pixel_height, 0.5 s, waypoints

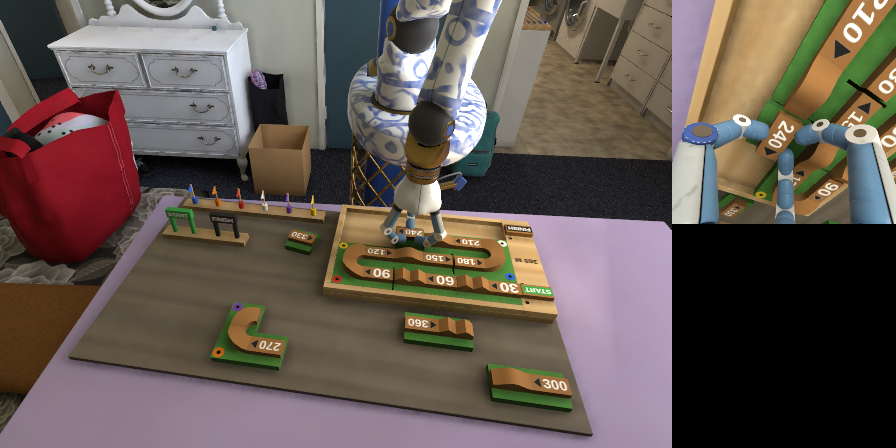R 151 548 604, -2 100 -1, -14 -1 -99, 28, tips 0 -26 133, 16 11 131, -16 11 131. Base. Camera 594, 0 65 76, 100 0 0

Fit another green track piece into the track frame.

R409241037500500500486t500507496i499494497m501493497 B500500500
